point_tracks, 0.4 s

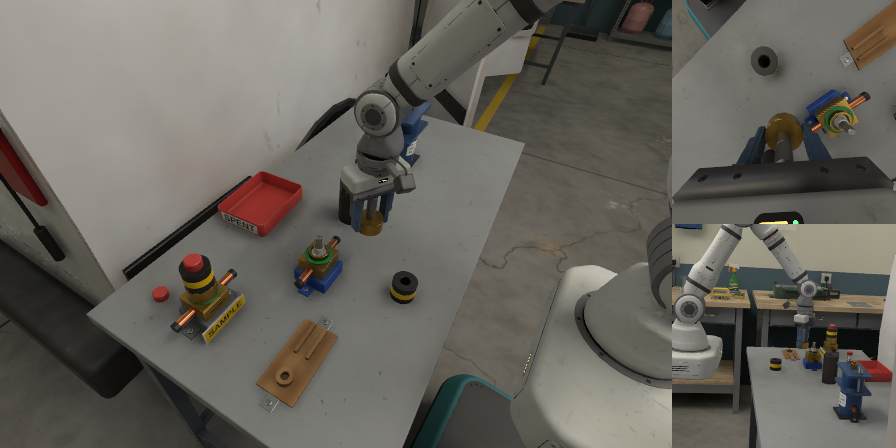R 64 -8 689, -3 73 68, -89 29 -35, 49. Base. Camera 1387, 3 -73 -68
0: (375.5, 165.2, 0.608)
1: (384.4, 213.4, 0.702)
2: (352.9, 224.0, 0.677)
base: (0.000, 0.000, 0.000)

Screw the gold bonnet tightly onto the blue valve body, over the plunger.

0: (327.8, 161.0, 0.569)
1: (339.0, 211.4, 0.666)
2: (313.8, 225.7, 0.636)
